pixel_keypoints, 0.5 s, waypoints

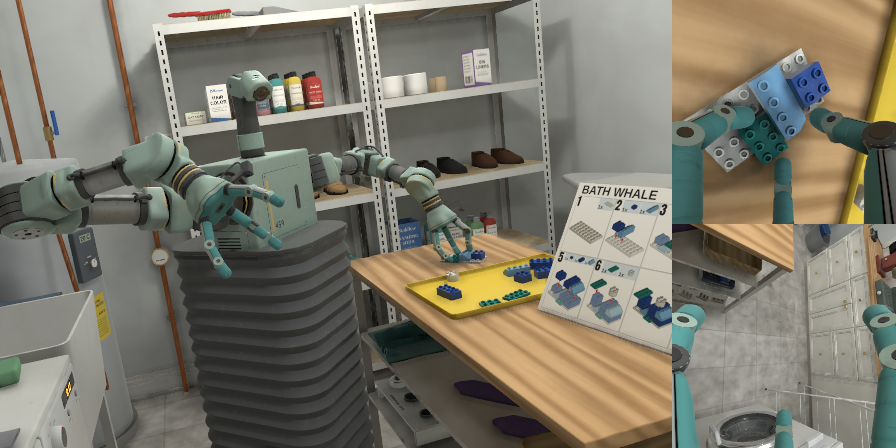R -128 24 987, 76 59 -26, -23 -13 -96, 142, tips 0 -82 147, 71 41 147, -71 41 147. L 369 84 1771, 48 88 -6, 71 -42 -57, 58, tips 0 34 147, 33 -19 146, -33 -20 147. Base. Camera 501, -13 -97 -19

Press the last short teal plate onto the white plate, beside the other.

R373458500439527500404512500 L603478482634523477610540483t500503500i500500500m501501499 B500500500
